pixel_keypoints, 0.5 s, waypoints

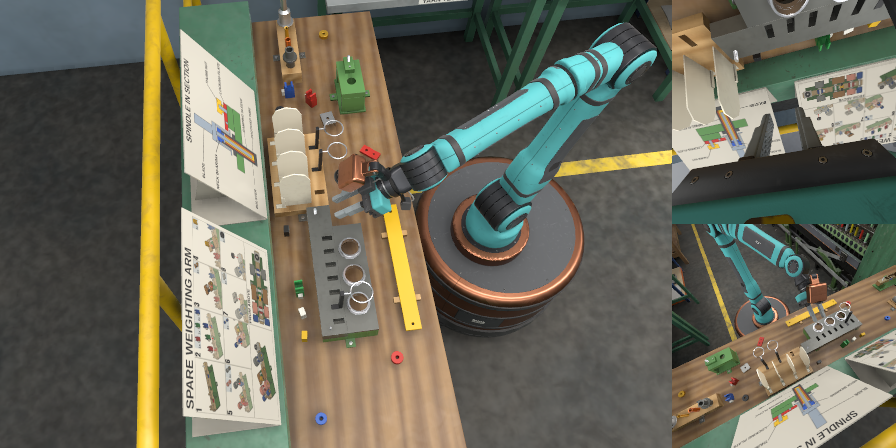R 8 -41 1356, -82 36 45, 14 88 -45, 32. Camera 2227, 0 -45 -89

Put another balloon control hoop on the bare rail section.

R538351597497368591499393592
